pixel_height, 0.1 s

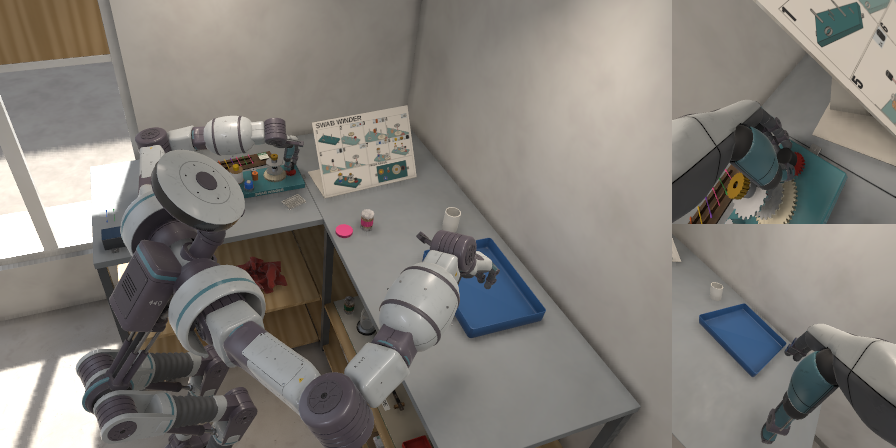R 381 1074 980, 0 100 0, 83 0 56, 119, tips 21 -14 152, 30 130 154, 6 130 155. L -135 1315 1871, 0 100 2, -19 2 -98, 24, tips 22 -35 153, 34 -80 154, 9 -79 155. Base. Camera 1387, 3 66 75, 100 -4 0

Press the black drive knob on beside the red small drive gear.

R464290314t500500500 L289162073500500500503t500502500i500498500m500497499 B500500500
